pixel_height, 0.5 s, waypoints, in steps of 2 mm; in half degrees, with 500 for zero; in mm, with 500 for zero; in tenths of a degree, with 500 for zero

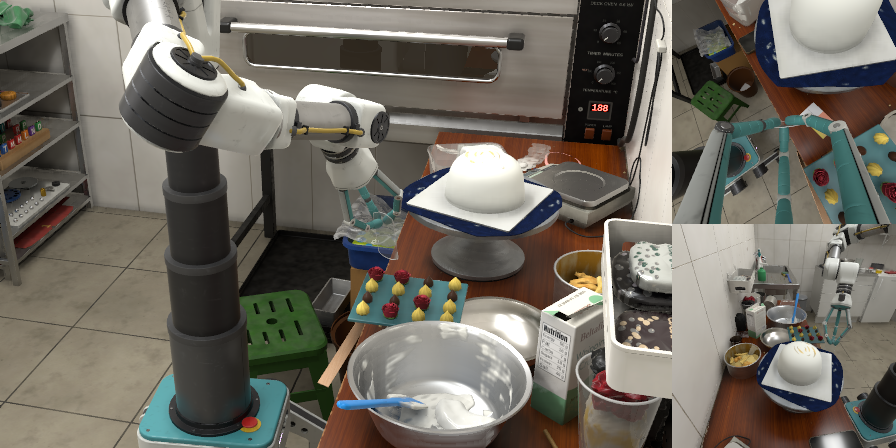R 71 698 1368, 32 84 43, 34 33 -88, 4, tips 0 -13 199, 12 2 199, -1 1 196. Base. Camera 1628, 0 46 89, 100 1 0

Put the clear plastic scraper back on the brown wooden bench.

R377253434501500499506t500502500i495503499m515492492 B500500500
